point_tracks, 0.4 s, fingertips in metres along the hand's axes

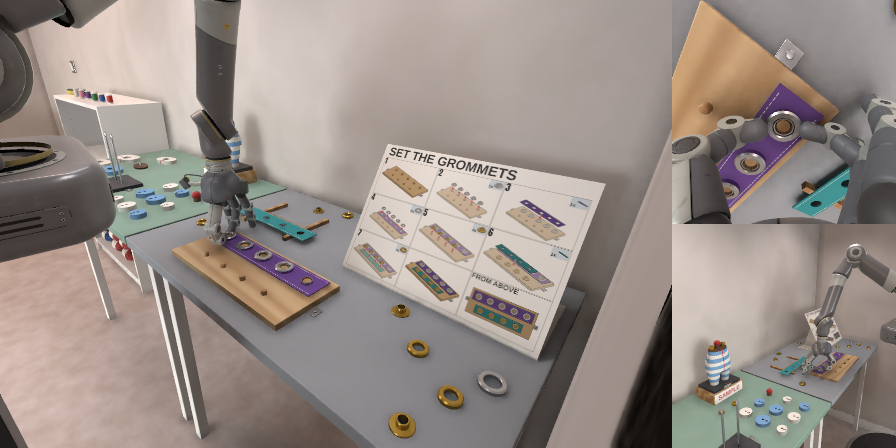R -278 30 917, -2 91 41, 14 -41 90, 33, tips 0 -30 157, 30 96 175, 0 27 160, -30 97 175. Camera 435, 1 -91 -41
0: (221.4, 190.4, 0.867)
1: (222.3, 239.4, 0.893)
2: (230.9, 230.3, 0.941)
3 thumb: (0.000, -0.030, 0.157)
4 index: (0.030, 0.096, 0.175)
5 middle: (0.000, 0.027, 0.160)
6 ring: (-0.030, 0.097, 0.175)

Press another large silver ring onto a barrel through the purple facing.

0: (221.9, 190.9, 0.868)
1: (224.0, 238.4, 0.901)
2: (230.2, 231.9, 0.935)
3 thumb: (0.000, -0.010, 0.148)
4 index: (0.030, 0.095, 0.176)
5 middle: (0.000, -0.001, 0.145)
6 ring: (-0.030, 0.095, 0.176)
